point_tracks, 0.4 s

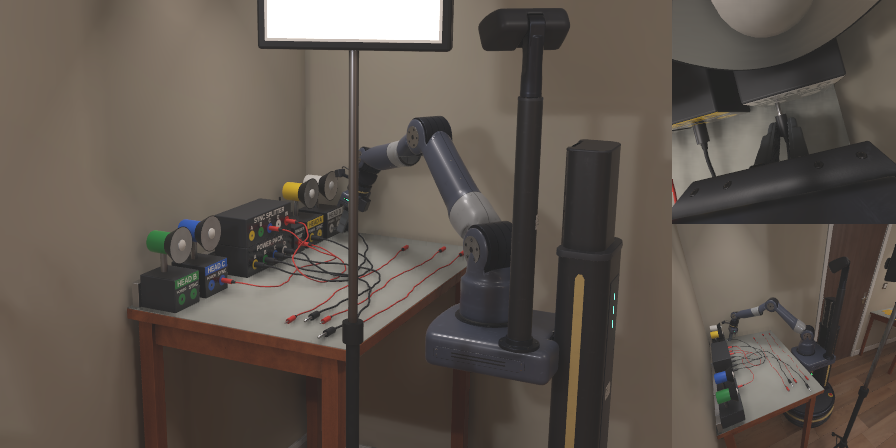R 21 10 2916, -34 86 39, 45 -22 87, 14. Base. Camera 1563, 0 -97 -25
0: (356.2, 190.8, 2.869)
1: (339.5, 227.7, 2.901)
2: (344.7, 225.1, 2.931)
base: (0.000, 0.000, 0.000)

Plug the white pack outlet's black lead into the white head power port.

0: (349.5, 190.0, 2.879)
1: (333.9, 226.2, 2.917)
2: (337.1, 224.7, 2.934)
